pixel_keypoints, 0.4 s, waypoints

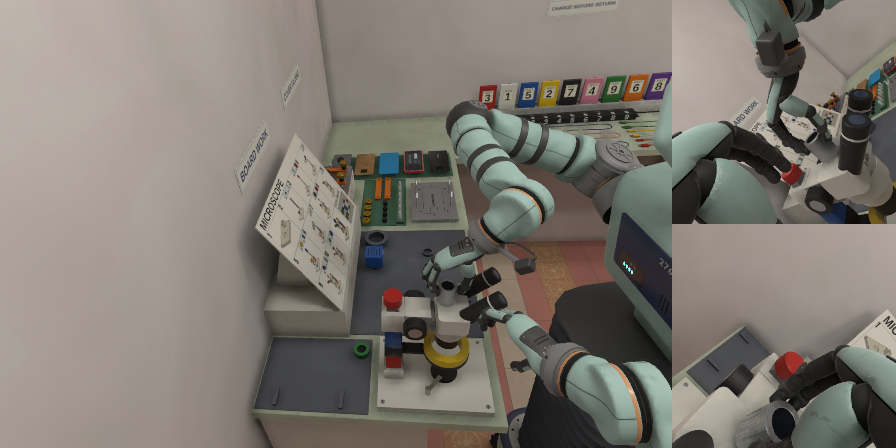R 205 119 765, 8 78 62, -99 -1 14, 31, tips 14 17 104, 18 60 106, 3 61 106. L 250 180 627, -11 45 89, 46 82 -36, 54, tips 12 -6 105, 17 -73 105, 3 -73 105. Base. Camera 1681, -12 -78 -62

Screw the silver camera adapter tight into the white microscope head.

R617521502620581526600608478t500496500i500507499m500505500 L708648502680713500648641503t500500500i500500500m500500500 B500500500
